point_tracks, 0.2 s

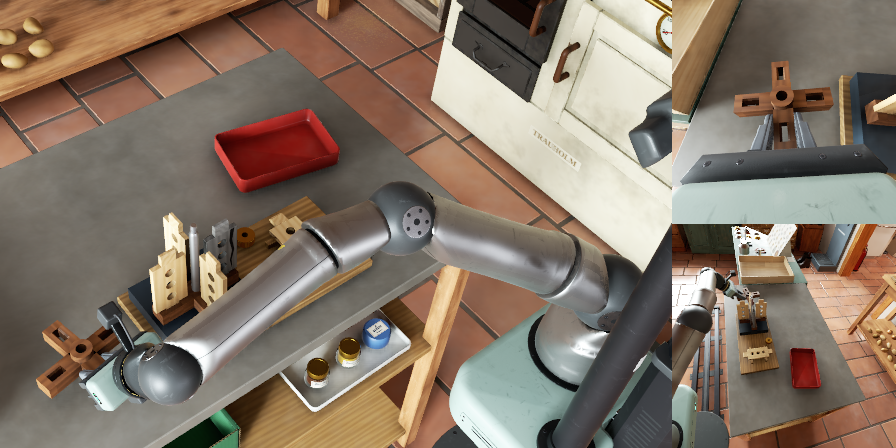R -337 205 1278, -60 10 79, 63 -55 55, 28. Base. Camera 1183, 9 -65 -75
0: (133.5, 369.9, 1.183)
1: (84.5, 378.3, 1.265)
2: (110.4, 356.8, 1.291)
base: (0.000, 0.000, 0.000)

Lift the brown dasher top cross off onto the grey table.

0: (132.8, 382.5, 1.203)
1: (88.2, 387.0, 1.288)
2: (105.0, 372.8, 1.306)
